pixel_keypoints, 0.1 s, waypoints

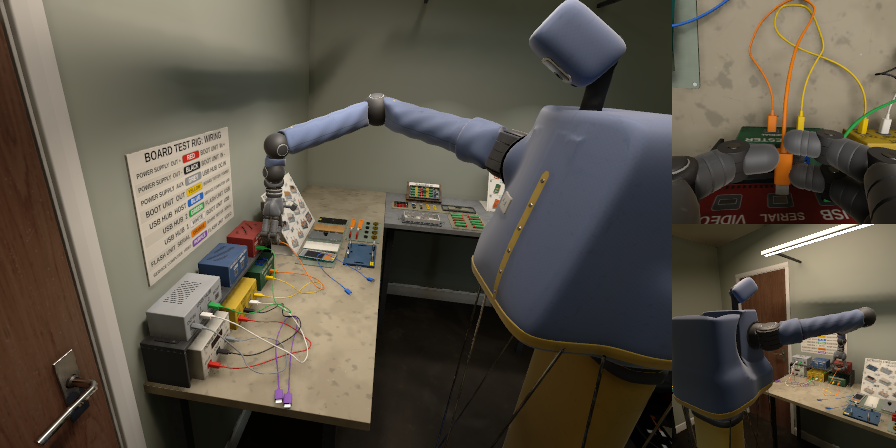R -231 69 1321, -4 96 27, -15 26 -95, 5, tips 0 -16 158, 15 9 160, -15 15 159. Base. Camera 739, 5 -92 -38

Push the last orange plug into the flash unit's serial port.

R436481502436526498435527506t500516490i500487492m500487493 B500500500
